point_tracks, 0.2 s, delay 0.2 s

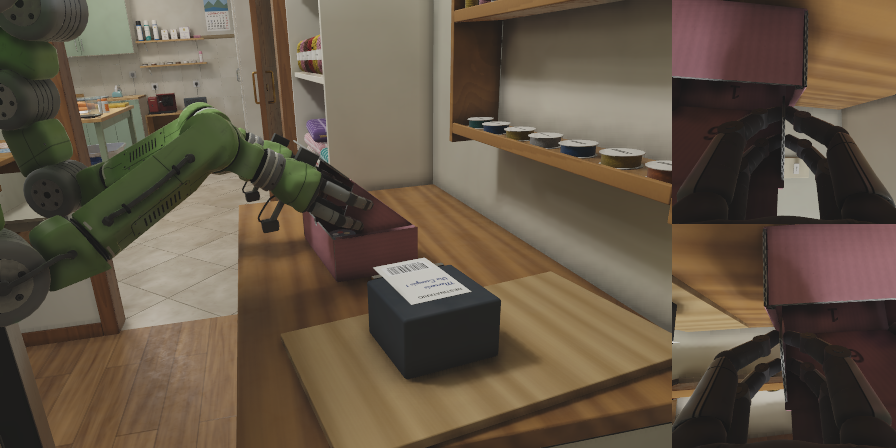R 37 -20 799, 84 37 39, -28 -32 91, 0, tips 19 -10 147, 18 7 145, -18 9 147, -18 -8 146. L -24 -77 984, 84 37 40, -32 -26 91, 0, tips 19 5 146, 18 -7 146, -18 -7 146, -18 6 146. Base. Camera 1193, -6 -94 -32
0: (292.6, 181.0, 0.752)
1: (359.6, 212.8, 0.790)
2: (355.6, 209.0, 0.808)
3: (0.019, -0.010, 0.147)
4: (0.018, 0.007, 0.145)
5: (-0.018, 0.009, 0.147)
6: (-0.018, -0.008, 0.146)
10: (269.5, 158.7, 0.936)
11: (321.5, 183.4, 0.993)
12: (324.5, 185.3, 0.975)
13: (0.019, 0.005, 0.146)
14: (0.018, -0.007, 0.146)
15: (-0.018, -0.007, 0.146)
16: (-0.018, 0.006, 0.146)
base: (0.000, 0.000, 0.000)

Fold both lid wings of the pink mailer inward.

0: (293.3, 181.9, 0.753)
1: (361.0, 214.6, 0.787)
2: (355.2, 209.2, 0.813)
3: (0.019, -0.015, 0.146)
4: (0.018, 0.011, 0.145)
5: (-0.018, 0.013, 0.147)
6: (-0.018, -0.012, 0.146)
10: (269.6, 158.7, 0.936)
11: (321.8, 183.3, 0.993)
12: (324.8, 185.2, 0.975)
13: (0.019, -0.017, 0.133)
14: (0.018, 0.022, 0.128)
15: (-0.018, 0.022, 0.128)
16: (-0.018, -0.022, 0.129)
